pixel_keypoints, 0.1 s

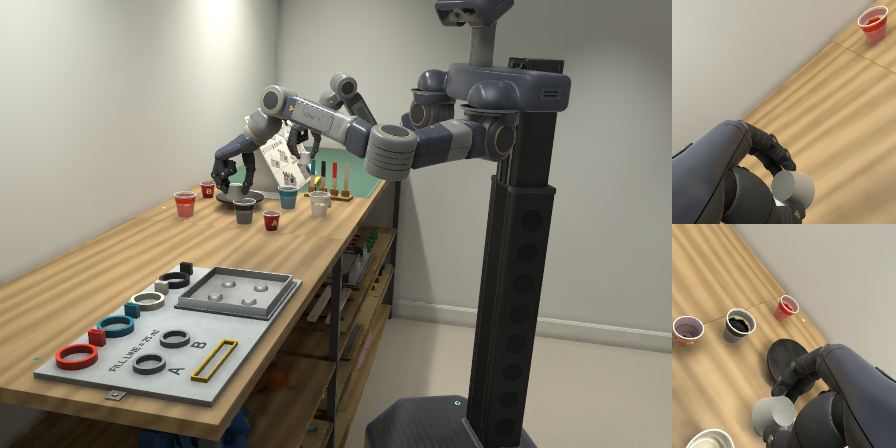R -96 -210 1893, -4 96 28, -99 0 -15, 26, tips 15 23 124, 24 65 125, 6 65 125, -10 42 56, -22 41 51. L -236 -84 1468, -4 96 29, 96 12 -25, 28, tips 15 -23 125, 23 -66 126, 7 -66 125, -10 -42 56, -22 -42 51. Base. Camera 538, 4 -96 -29

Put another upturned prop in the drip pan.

R467335497472395496462395498t501511498i499493498m500496499r500500500l501500501 L398371496404448498392446496t501488498i499506499m500506498r499500501l501501501 B509525536
